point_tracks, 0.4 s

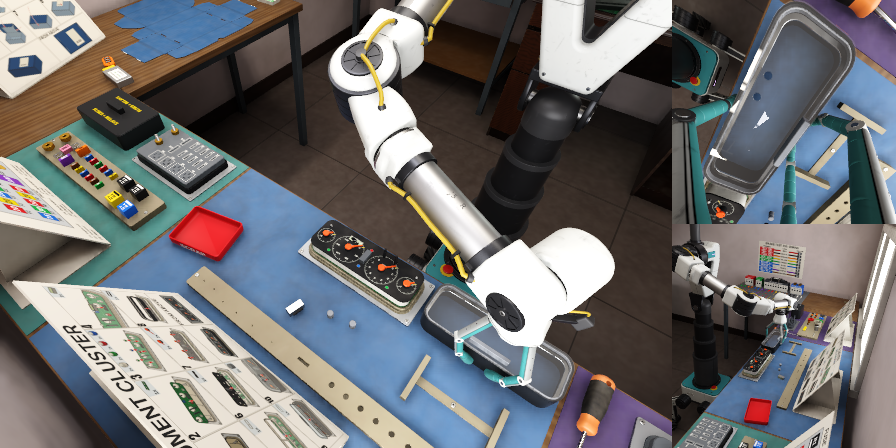R 264 231 669, 0 62 79, -61 62 -49, 76, tips 0 -73 198, 16 25 196, -18 24 196. Base. Camera 684, 0 -62 -79
0: (509.3, 326.7, 0.575)
1: (495.7, 333.1, 0.693)
2: (472.9, 376.4, 0.646)
3: (0.000, -0.073, 0.198)
4: (0.016, 0.025, 0.196)
5: (-0.018, 0.024, 0.196)
base: (0.000, 0.000, 0.000)

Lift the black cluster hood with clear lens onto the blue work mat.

0: (509.1, 326.5, 0.575)
1: (495.6, 333.0, 0.693)
2: (472.8, 376.4, 0.646)
3: (0.000, -0.075, 0.198)
4: (0.017, 0.025, 0.196)
5: (-0.020, 0.025, 0.197)
